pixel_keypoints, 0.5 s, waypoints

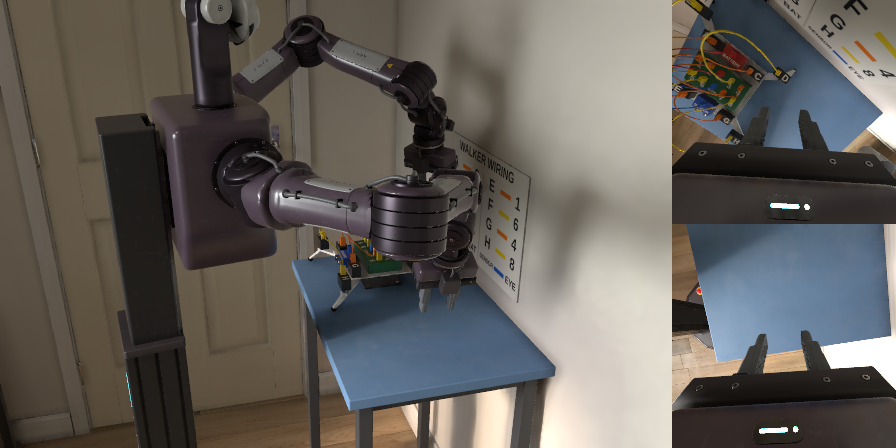R 196 155 1260, -4 73 68, 99 -7 14, 43. L 220 -63 1488, 12 87 48, 73 25 -63, 38. Base. Camera 789, -2 -92 -38

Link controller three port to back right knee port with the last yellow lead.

R608556496582623495615619495 L588406453608484451589470462 B500500500
